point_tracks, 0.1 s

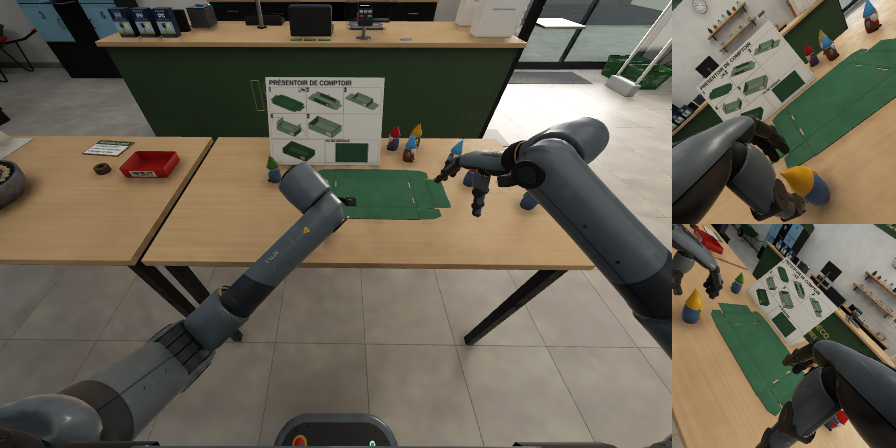R 285 -71 587, -3 60 80, -42 -73 54, 96, tips 17 -13 122, 29 106 123, 6 107 125, -18 107 121. L -40 -37 677, 0 59 81, -3 81 -59, 56, tips 17 -10 124, 27 -83 125, 6 -82 125, -16 -82 121. Base. Head 0 48. Camera 1343, 0 -67 -74
0: (483.3, 149.0, 0.492)
1: (475.7, 209.9, 0.556)
2: (441.7, 176.5, 0.619)
3: (0.017, -0.013, 0.122)
4: (0.029, 0.106, 0.123)
5: (0.006, 0.107, 0.125)
6: (-0.018, 0.107, 0.121)
10: (317.8, 175.8, 0.579)
11: (319.2, 220.3, 0.654)
12: (321.0, 198.4, 0.699)
13: (0.017, -0.010, 0.124)
14: (0.027, -0.083, 0.125)
15: (0.006, -0.082, 0.125)
16: (-0.016, -0.082, 0.121)
base: (0.000, 0.000, 0.000)
head: (0.002, 0.839)

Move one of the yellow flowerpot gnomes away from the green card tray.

0: (483.3, 149.0, 0.491)
1: (475.8, 209.9, 0.555)
2: (441.7, 176.5, 0.618)
4: (0.029, 0.106, 0.124)
10: (318.4, 185.1, 0.600)
11: (319.8, 226.2, 0.677)
12: (321.3, 206.3, 0.717)
13: (0.017, -0.013, 0.124)
14: (0.027, -0.078, 0.125)
15: (0.006, -0.077, 0.125)
16: (-0.016, -0.077, 0.121)
